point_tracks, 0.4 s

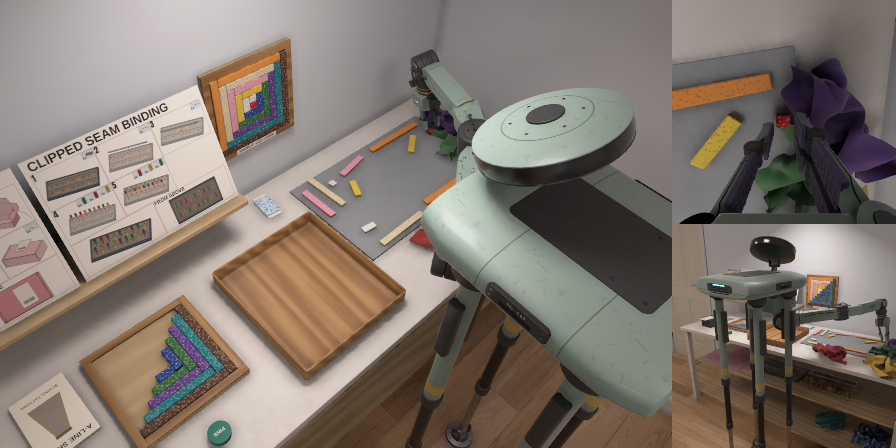R 315 -344 1866, 19 56 81, 83 -53 17, 26. Base. Camera 1203, 2 -67 -74
0: (426.7, 94.1, 1.769)
1: (423.3, 124.1, 1.862)
2: (434.2, 117.3, 1.870)
base: (0.000, 0.000, 0.000)

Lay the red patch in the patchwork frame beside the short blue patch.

0: (427.3, 98.5, 1.783)
1: (423.9, 128.0, 1.876)
2: (434.7, 121.2, 1.884)
